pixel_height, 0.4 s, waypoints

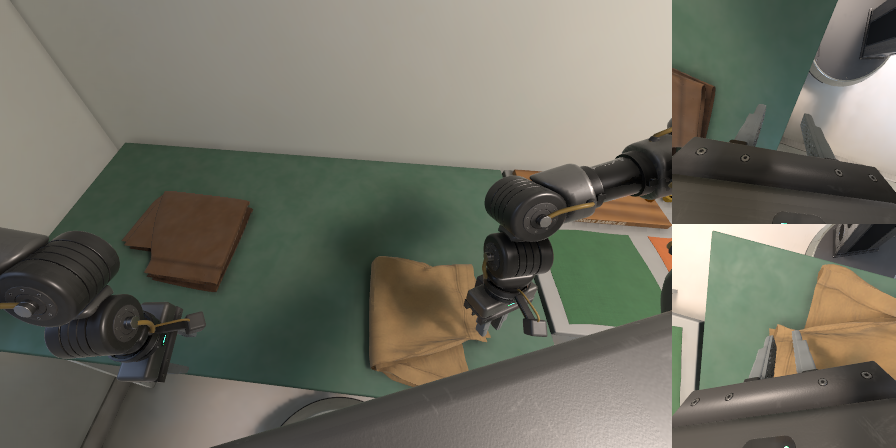R 305 607 200, 12 97 -22, -93 3 -37, 24. L -276 582 147, 8 99 11, 0 11 -99, 50. Base. Head -14 53. Camera 694, 0 80 60, 100 0 0

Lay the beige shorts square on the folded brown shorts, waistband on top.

R469306092507510498509 L217343112501533500503 B500500500
